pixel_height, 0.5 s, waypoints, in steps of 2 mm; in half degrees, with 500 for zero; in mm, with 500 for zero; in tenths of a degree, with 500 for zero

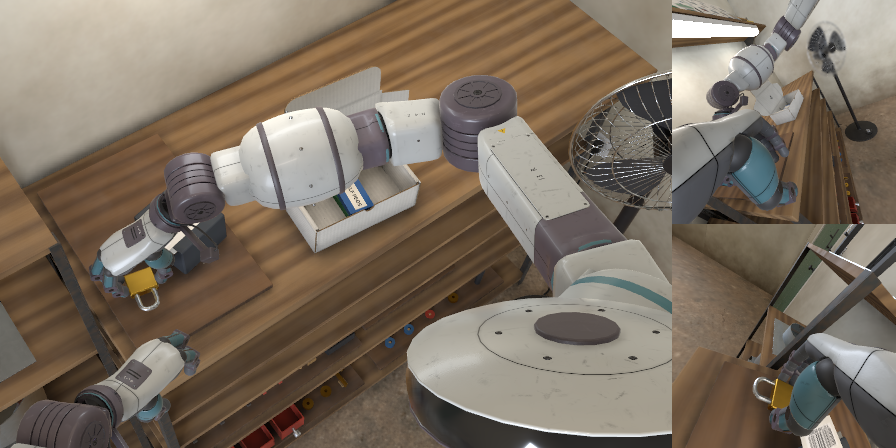R -273 1227 670, -4 100 7, -95 -1 -31, 46, tips 21 22 153, 30 86 155, 6 90 154. L -184 1164 459, 11 97 23, -44 26 -86, 45, tips 22 -26 153, 30 -90 155, 6 -91 154. Base. Camera 2158, 4 84 54, 100 -5 0

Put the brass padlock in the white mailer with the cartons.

R142273484500500500485t501518497i500486497m500496499 L172383497500501500501t499500500m500500500 B500500500
